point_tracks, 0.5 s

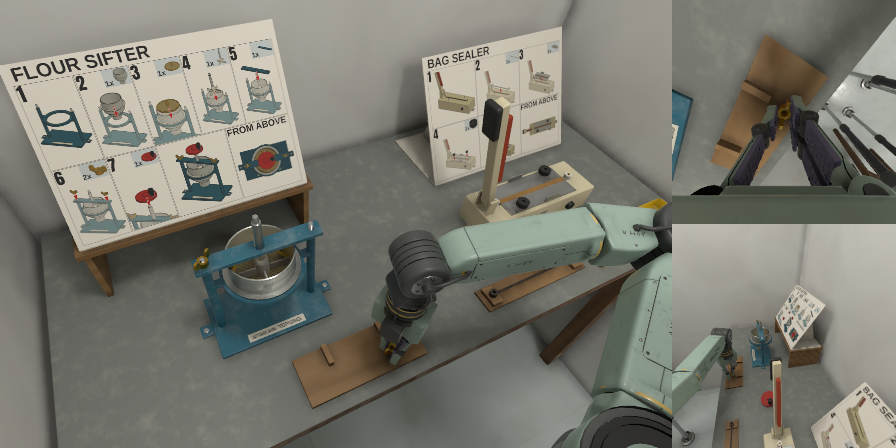R 99 212 777, -4 65 76, 83 44 -33, 15. Base. Camera 756, 4 -65 -76
0: (402.5, 310.1, 0.685)
1: (383.0, 339.1, 0.782)
2: (400.3, 349.6, 0.771)
base: (0.000, 0.000, 0.000)

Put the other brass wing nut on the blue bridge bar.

0: (400.4, 282.2, 0.647)
1: (382.9, 320.5, 0.739)
2: (395.0, 323.4, 0.737)
